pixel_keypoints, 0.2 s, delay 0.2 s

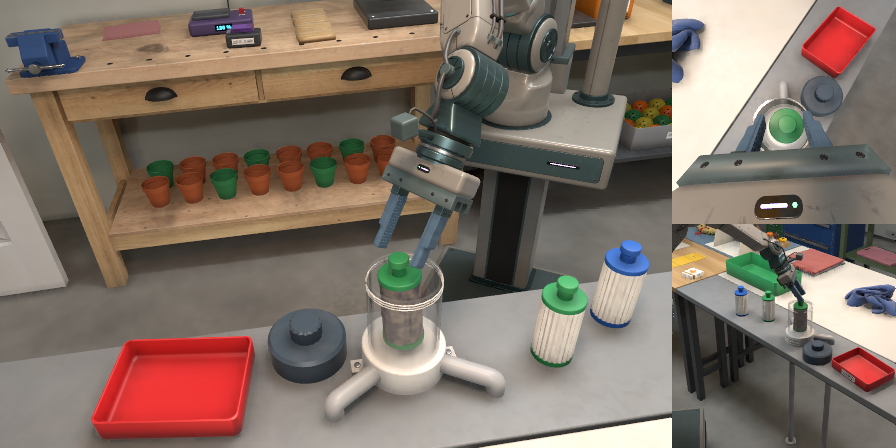R 84 32 705, -37 91 17, -69 -39 61, 52. Camera 650, -6 -82 -57

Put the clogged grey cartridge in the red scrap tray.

R599431521584574521543538519
